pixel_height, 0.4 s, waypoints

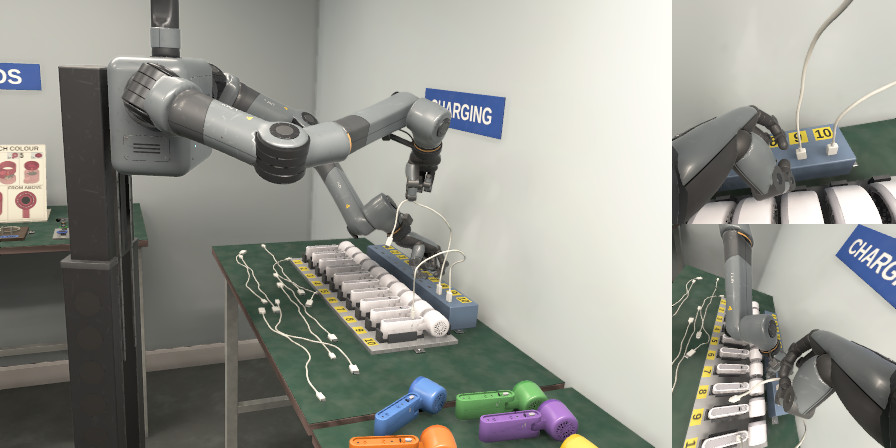R 188 306 1399, -9 100 -1, 21 3 98, 0, tips 18 38 108, 24 50 109, 6 45 63, -14 43 56. L 270 532 1507, 22 91 -36, -83 -1 -56, 6, tips 17 -29 107, 25 -58 109, 6 -45 65, -13 -42 58. Base. Camera 627, 1 25 97, 100 -5 0

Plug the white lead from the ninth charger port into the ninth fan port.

R410210297500507500501t503516490i499486489m500500501r500500500 L402268129500494502510t501505500i501490500m500501509r500502508 B500500500
